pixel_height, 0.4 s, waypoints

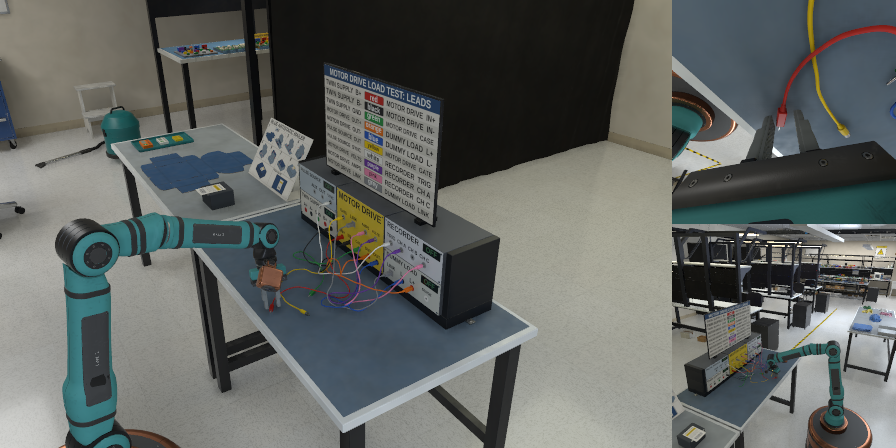R -225 1050 1499, 10 95 -30, 95 0 33, 28. Camera 1070, -1 46 89, 100 2 0

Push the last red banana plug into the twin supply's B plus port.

R269290061468500489500
